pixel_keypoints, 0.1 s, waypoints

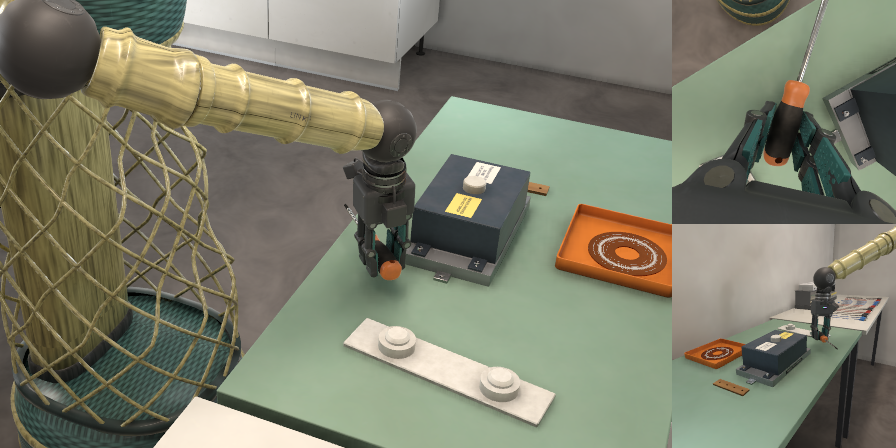R 72 48 1441, 1 78 63, 94 -23 27, 32. Camera 1701, 3 -84 -54

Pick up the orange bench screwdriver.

R542434479534519494552489498
